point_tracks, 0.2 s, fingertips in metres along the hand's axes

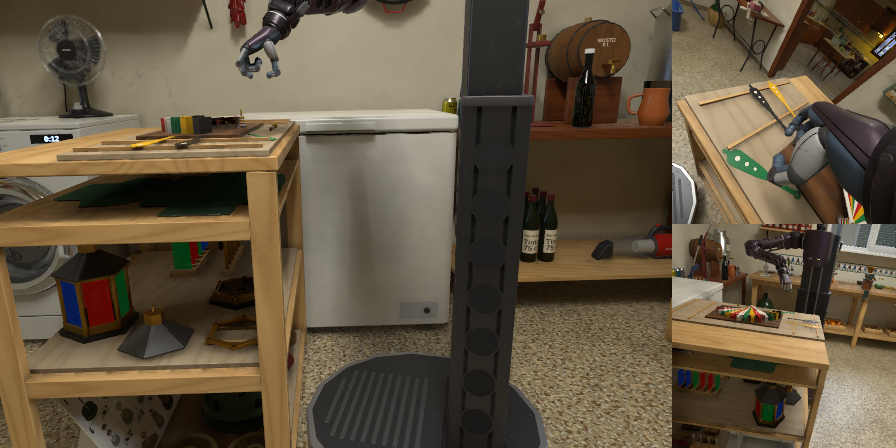R -164 -312 1053, 9 99 11, -91 13 -39, 17, tips 14 19 90, 14 60 91, 6 36 62, -8 33 55, -18 32 50. Base. Camera 944, -2 -96 -27
0: (253.2, 21.3, 1.040)
1: (267.5, 78.7, 1.060)
2: (250.8, 78.8, 1.045)
3 thumb: (0.014, 0.019, 0.090)
4 index: (0.014, 0.060, 0.091)
5 middle: (0.006, 0.036, 0.062)
6 ring: (-0.008, 0.033, 0.055)
7 little: (-0.018, 0.032, 0.050)
base: (0.000, 0.000, 0.000)

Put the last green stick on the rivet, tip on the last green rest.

0: (253.8, 32.9, 1.046)
1: (268.0, 89.7, 1.066)
2: (251.5, 90.0, 1.052)
3 thumb: (0.014, 0.018, 0.090)
4 index: (0.014, 0.060, 0.092)
5 middle: (0.006, 0.037, 0.062)
6 ring: (-0.008, 0.034, 0.055)
7 little: (-0.017, 0.032, 0.050)
